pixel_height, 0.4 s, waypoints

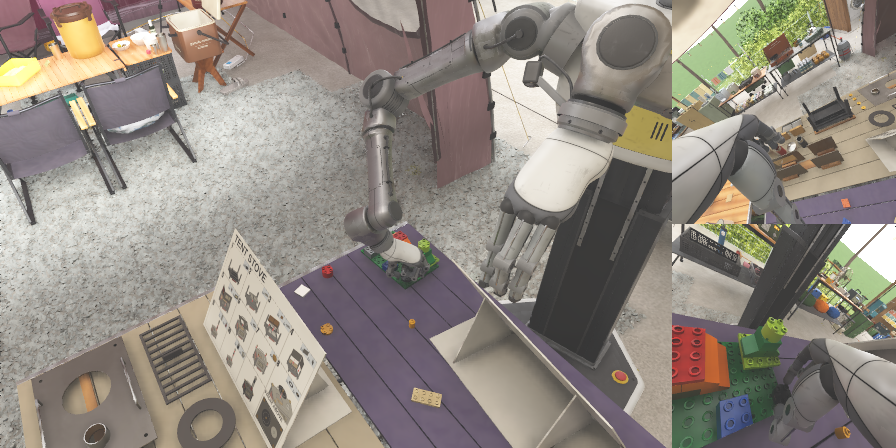R 118 1029 907, 1 100 -1, 99 -1 -13, 19, tips 16 26 122, 17 74 124, 7 48 70, -11 45 62. L 186 434 416, 0 100 0, 68 0 73, 104, tips 9 10 133, 25 -112 135, 7 -113 135, -11 -113 131. Base. Camera 1057, -5 67 74, 100 7 0

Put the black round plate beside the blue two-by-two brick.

R419274031501500498521t496486507i498515506m500499509r500499506 L520249623 B500500500
